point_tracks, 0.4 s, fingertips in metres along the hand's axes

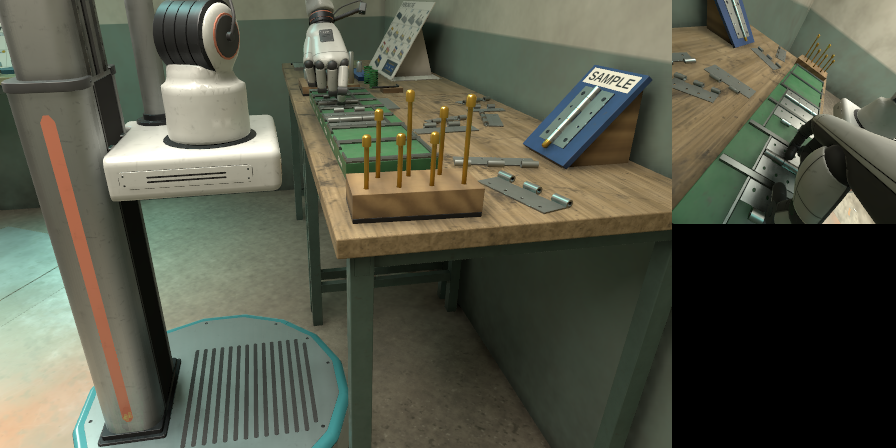R 6 -316 1248, 6 84 54, 12 53 -84, 27, tips 24 33 155, 24 98 156, 9 64 89, -14 61 79, -31 59 72. Base. Camera 1118, -2 -90 -43
0: (334.5, 54.4, 1.183)
1: (336.4, 98.9, 1.268)
2: (338.6, 104.7, 1.228)
3 thumb: (0.024, 0.033, 0.155)
4 index: (0.024, 0.098, 0.156)
5 middle: (0.009, 0.064, 0.089)
6 ring: (-0.014, 0.061, 0.079)
7 little: (-0.031, 0.059, 0.072)
base: (0.000, 0.000, 0.000)

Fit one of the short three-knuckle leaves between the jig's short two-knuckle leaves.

0: (334.6, 53.4, 1.181)
1: (336.3, 97.8, 1.267)
2: (338.6, 104.1, 1.226)
4 index: (0.023, 0.105, 0.159)
6 ring: (-0.013, 0.061, 0.079)
7 little: (-0.032, 0.059, 0.072)
